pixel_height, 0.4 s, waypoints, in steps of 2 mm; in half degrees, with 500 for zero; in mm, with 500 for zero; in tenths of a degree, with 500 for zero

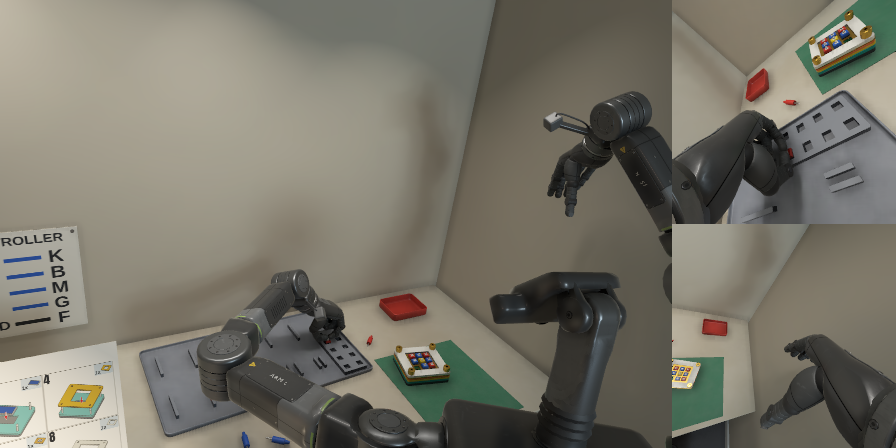R 499 305 945, 0 100 0, 14 0 99, 96, tips 15 -12 123, 21 106 124, 4 106 125, -13 107 122, -28 104 102. L 58 780 1053, 6 100 5, -82 7 -57, 0, tips 17 -38 105, 20 -52 107, 6 -45 65, -10 -42 57, -21 -41 52. Base. Camera 1599, 4 39 92, 99 -10 0

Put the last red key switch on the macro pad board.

R561200647 L334331424500503501500t501496499i500503499m500500500r500500500l500500500 B500500500
